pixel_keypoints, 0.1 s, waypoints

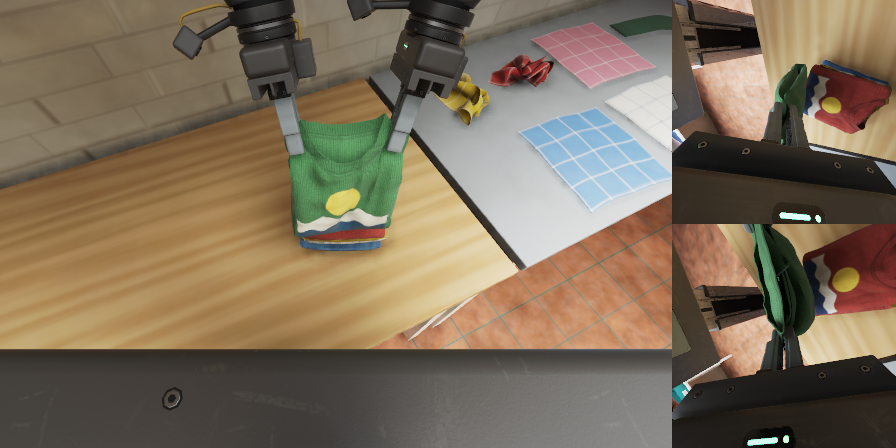R 78 -111 419, -23 79 57, -3 -59 81, 5. L -53 -108 418, 17 79 58, -2 -59 81, 8. Base. Head 0 60. Camera 620, 0 -50 -87

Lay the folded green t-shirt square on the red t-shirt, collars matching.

R586243572556387566553379555 L436244570462380555461390566 B500500501 E499500
